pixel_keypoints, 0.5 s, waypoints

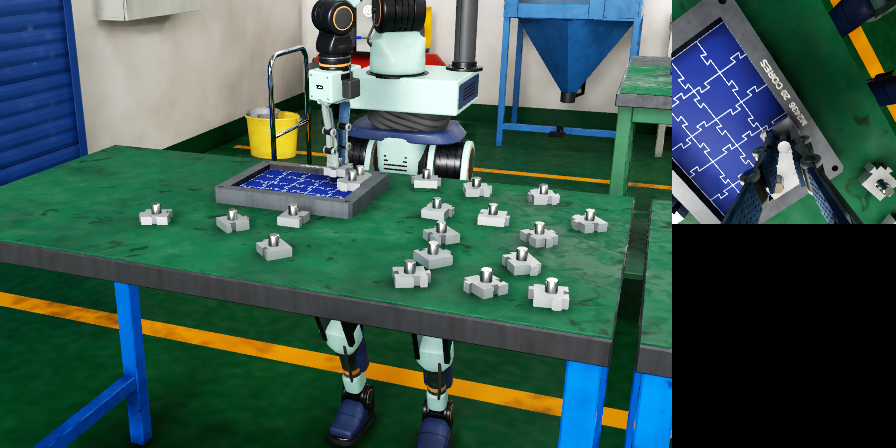R 3 -140 1640, 3 92 39, 65 -31 69, 17. Base. Camera 480, 0 -94 -33

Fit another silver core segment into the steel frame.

R501316506498403505504401499 B500500500
